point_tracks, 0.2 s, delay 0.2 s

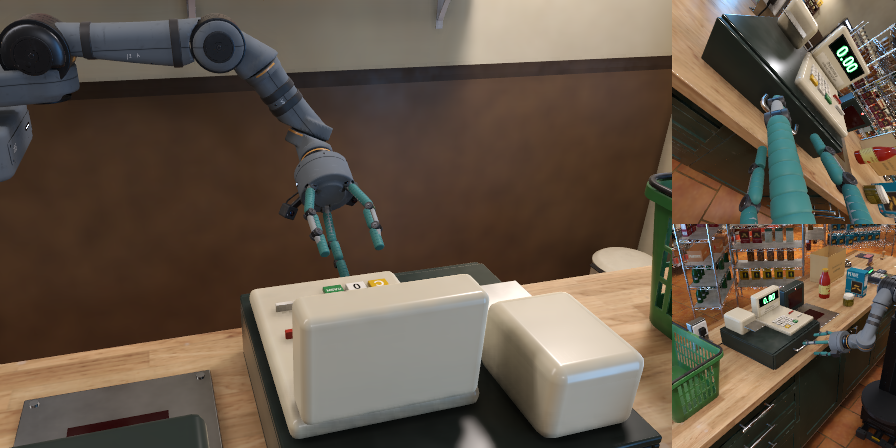R 21 52 991, 25 76 -60, 13 -64 -75, 89. Camera 1469, 1 -90 -43
0: (330.1, 200.8, 1.063)
1: (343.3, 274.7, 1.032)
2: (353.0, 234.2, 0.950)

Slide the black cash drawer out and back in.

0: (321.5, 166.2, 1.098)
1: (332.2, 243.6, 1.081)
2: (343.5, 186.2, 0.969)
